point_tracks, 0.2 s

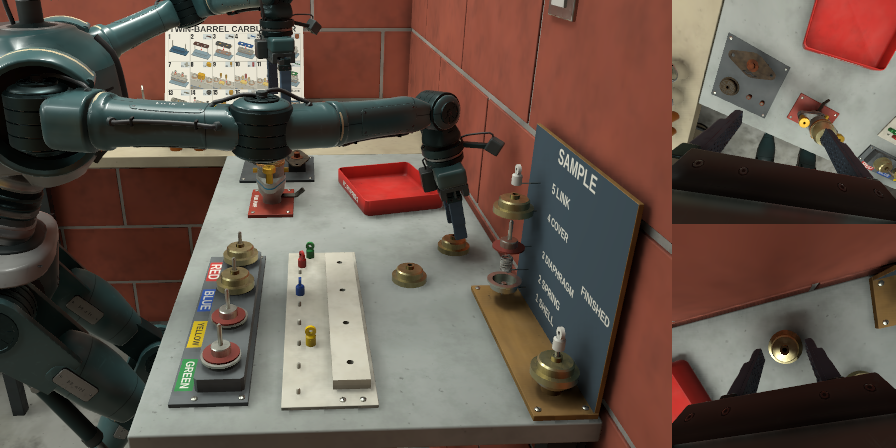R 210 -1 1110, 24 88 42, 3 43 -90, 57. L -120 -274 1339, 0 91 41, 30 39 -87, 110. Base. Camera 504, 0 -91 -41
0: (443.9, 159.8, 1.060)
1: (450.9, 213.6, 1.145)
2: (459.8, 232.4, 1.076)
10: (276.3, 34.5, 1.289)
11: (285.3, 100.2, 1.282)
12: (271.8, 87.0, 1.395)
base: (0.000, 0.000, 0.000)

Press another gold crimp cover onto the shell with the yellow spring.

0: (444.0, 169.5, 1.067)
1: (451.0, 222.2, 1.152)
2: (459.8, 241.5, 1.082)
10: (276.2, 34.6, 1.289)
11: (285.3, 100.3, 1.282)
12: (271.8, 87.1, 1.395)
